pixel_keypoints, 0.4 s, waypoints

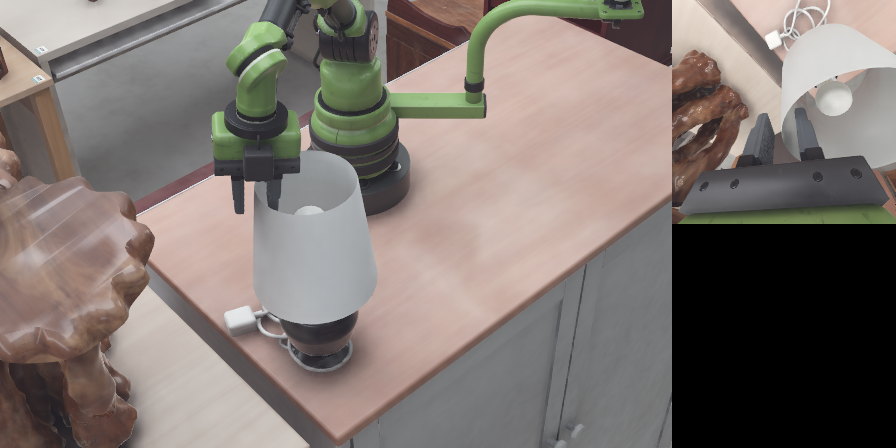R -94 -33 1100, -6 76 64, 99 -4 14, 28. Camera 978, -5 -75 -66

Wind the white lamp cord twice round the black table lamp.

R438295530429397550453429522
